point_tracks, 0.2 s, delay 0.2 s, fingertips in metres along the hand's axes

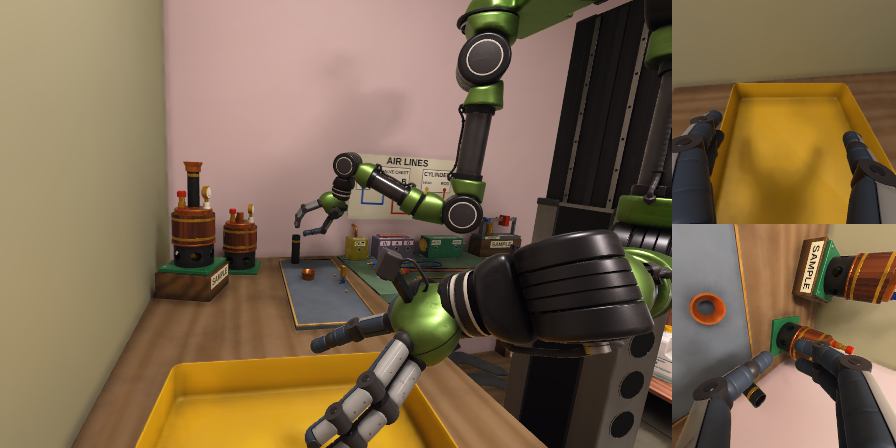R -101 10 1016, -80 60 9, -58 -70 -42, 23, tips 0 -21 146, 12 19 147, -12 19 147. L -10 156 326, -85 53 1, -9 -16 98, 126, tips 0 75 145, 12 -74 147, -12 -74 147. Base. Camera 361, 6 -98 -18
0: (333.1, 202.8, 1.005)
1: (306.4, 231.1, 1.025)
2: (297.8, 221.3, 1.007)
3 thumb: (0.000, -0.021, 0.146)
4 index: (0.012, 0.019, 0.147)
5 middle: (-0.012, 0.019, 0.147)
10: (427.7, 316.9, 0.325)
11: (321.2, 343.0, 0.398)
12: (330.1, 440.3, 0.254)
13 thumb: (0.000, 0.075, 0.145)
14 index: (0.012, -0.074, 0.147)
15 middle: (-0.012, -0.074, 0.147)
base: (0.000, 0.000, 0.000)

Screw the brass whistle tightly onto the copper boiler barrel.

0: (337.4, 202.6, 1.009)
1: (313.8, 233.7, 1.025)
2: (305.6, 226.8, 0.996)
3 thumb: (0.000, -0.020, 0.146)
10: (427.3, 316.8, 0.325)
11: (320.9, 342.9, 0.398)
12: (329.7, 440.1, 0.254)
